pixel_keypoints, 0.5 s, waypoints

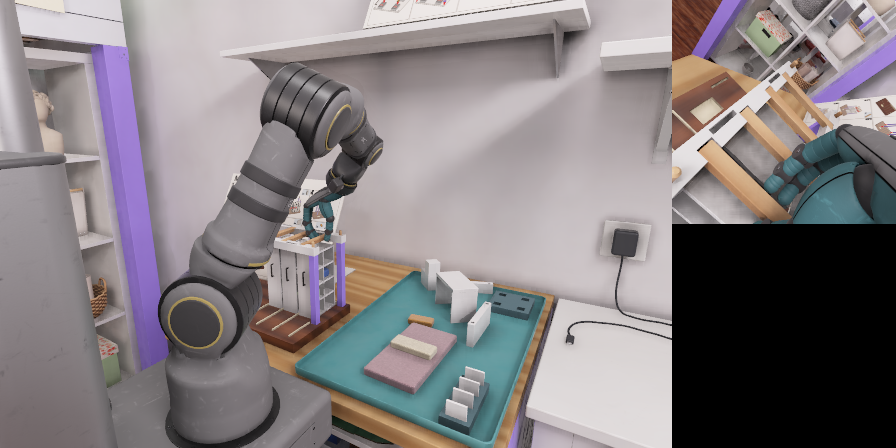R -35 24 873, 4 97 25, -80 -12 58, 21, tips 12 21 105, 20 54 106, 5 55 105. Base. Camera 438, -2 -97 -26

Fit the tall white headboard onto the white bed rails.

R482419492494505491477501495t500499500i500503500m500503500
